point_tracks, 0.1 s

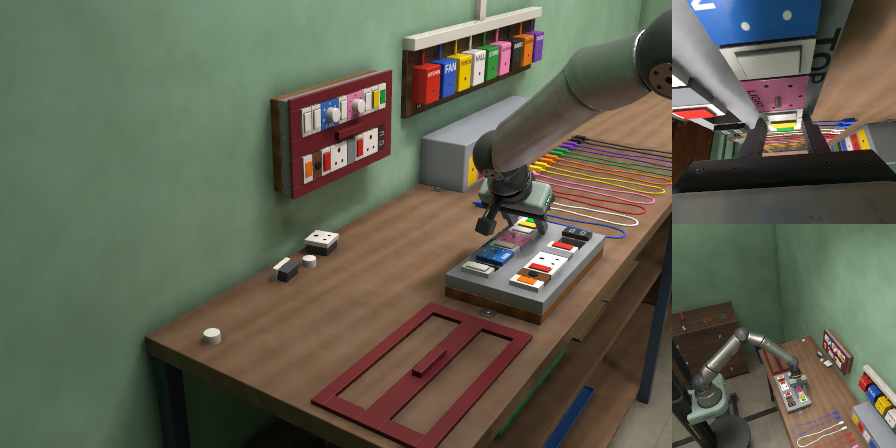R 338 -1 1255, 41 46 79, -80 -22 55, 45. Base. Camera 546, -1 -92 -39
0: (511.9, 188.2, 1.161)
1: (544.2, 226.5, 1.238)
2: (509.4, 218.3, 1.273)
base: (0.000, 0.000, 0.000)

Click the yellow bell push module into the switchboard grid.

0: (512.0, 187.3, 1.161)
1: (547.1, 226.3, 1.234)
2: (506.8, 216.9, 1.275)
